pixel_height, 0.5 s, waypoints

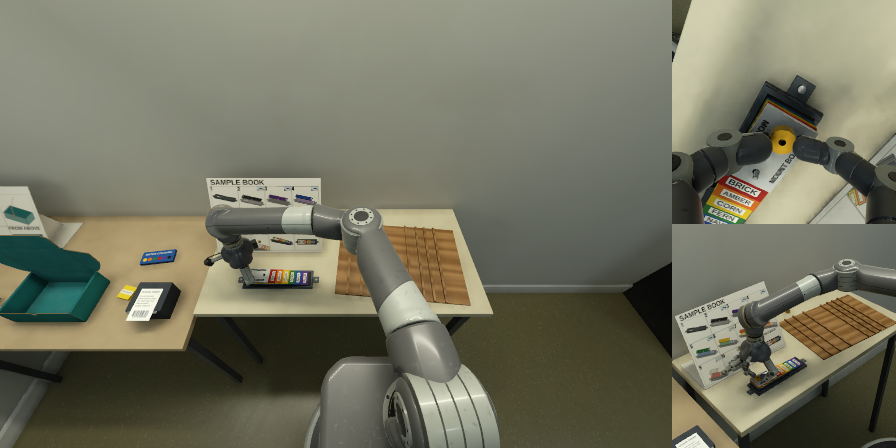R -317 844 488, 1 100 -1, -46 2 89, 16, tips 0 -22 158, 30 124 157, 0 17 160, -30 124 157. Base. Camera 898, 0 76 65, 100 0 0

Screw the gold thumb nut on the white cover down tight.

R248272052500545500485t500505498i500485512m500493497r500486512 B500500500
